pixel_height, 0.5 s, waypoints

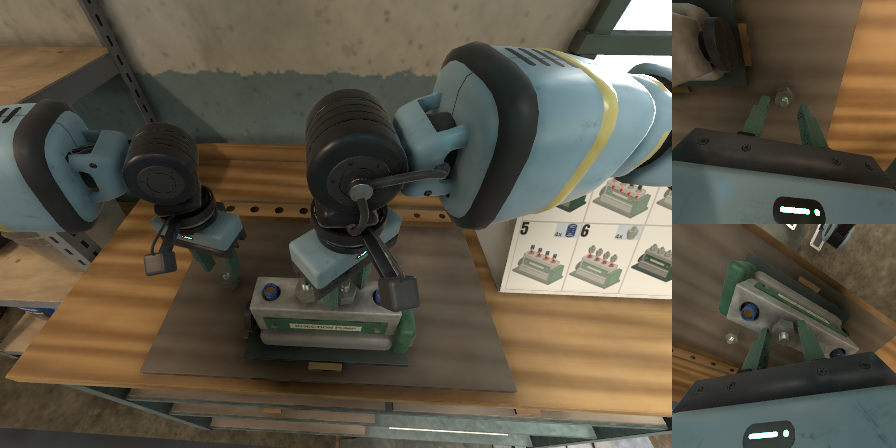R 11 326 178, 0 100 0, -77 0 -63, 38. L -193 395 257, 0 100 -1, -96 0 28, 41. Base. Head 3 48. Camera 470, 0 74 67, 100 0 0

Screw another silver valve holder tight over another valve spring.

R344288144500499500462 L220266075
